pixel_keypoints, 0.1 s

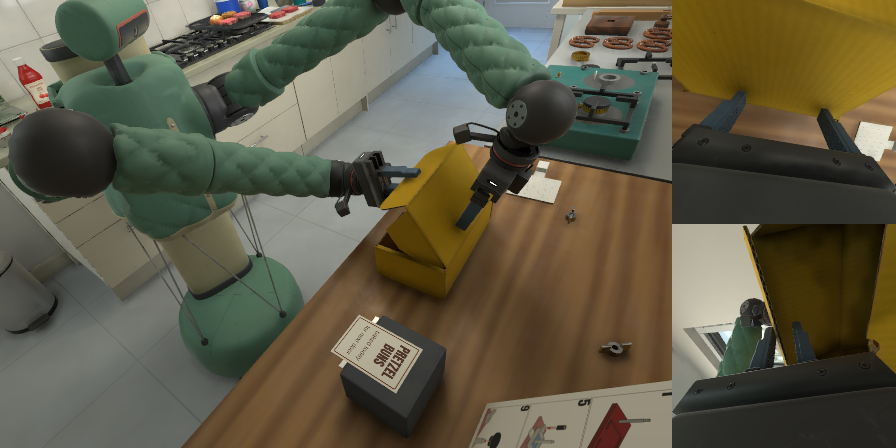R 151 -82 698, 74 10 -67, 35 79 50, 25. L 260 -35 685, -14 59 80, 58 -60 55, 100. Base. Camera 1402, -15 -74 -66

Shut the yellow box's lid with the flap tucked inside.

R526425491577425502578457515 L667401503648444504622501501 B500500500
